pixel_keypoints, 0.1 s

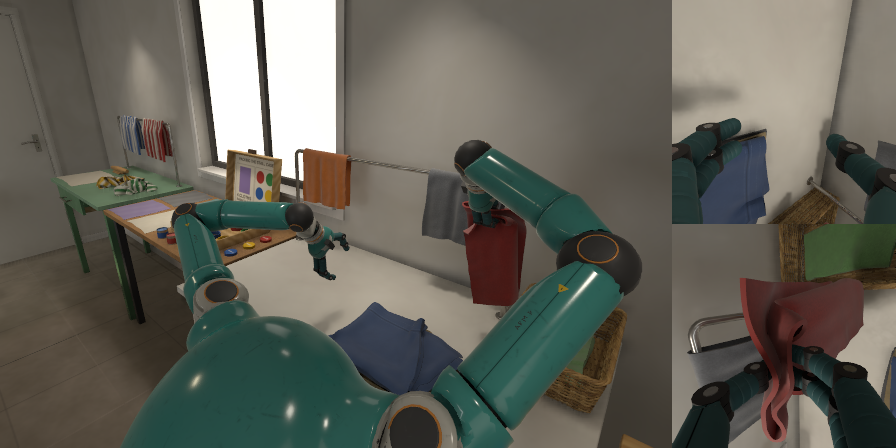R 377 -19 889, 46 46 76, -46 86 -24, 2, tips 0 -12 146, 12 8 147, -12 6 147. L 4 109 1081, 41 54 74, 50 -81 31, 79, tips 0 49 146, 12 -48 147, -12 -48 147. Base. Camera 695, 0 -93 -36

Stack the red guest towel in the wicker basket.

R645448500653483499651490501t500534479i500474485m500473485 L483523500510531501491577499t500500500i500499500m500500500 B510478500
